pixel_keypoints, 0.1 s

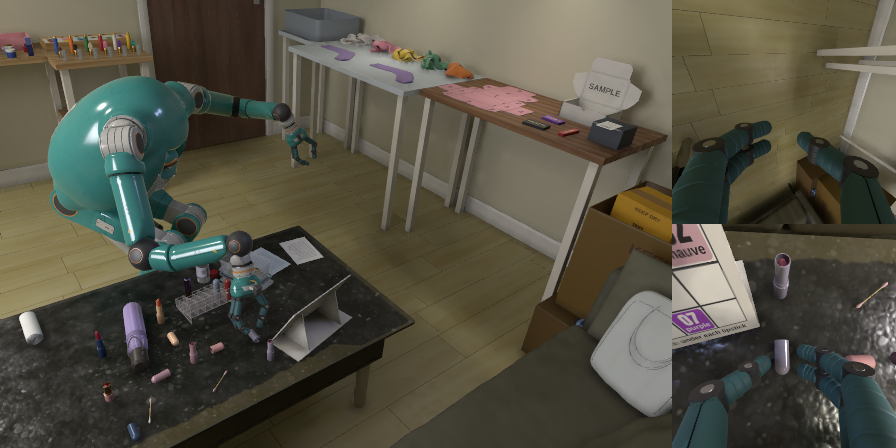R -235 283 1418, 12 98 17, -78 19 -60, 28, tips 0 -23 145, 12 22 147, -12 22 146. L -112 -275 2126, 43 70 56, 77 -61 17, 27, tips 0 23 145, 12 -21 146, -12 -21 146. Base. Camera 1438, 6 -86 -51

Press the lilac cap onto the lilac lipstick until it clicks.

R409594505424650506407659503t500500500i500500500m500500500 L459367500478395500467407499t500501499i500500500m500500500 B500500500
